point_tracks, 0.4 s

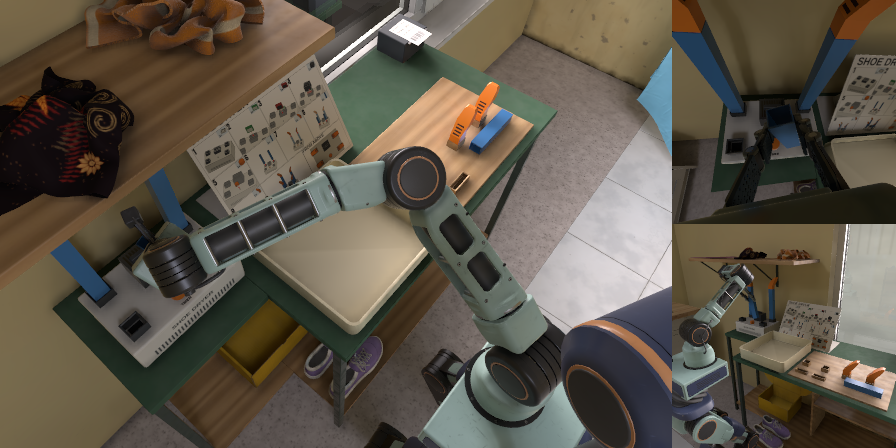R -330 45 941, -41 -4 91, 54 -81 20, 35. Base. Camera 1095, 0 -54 -84
0: (163.3, 253.3, 0.831)
1: (148.0, 259.2, 0.935)
2: (166.0, 234.9, 0.946)
base: (0.000, 0.000, 0.000)

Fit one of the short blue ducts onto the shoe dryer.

0: (124.4, 289.1, 0.796)
1: (104.3, 290.8, 0.891)
2: (123.9, 272.9, 0.908)
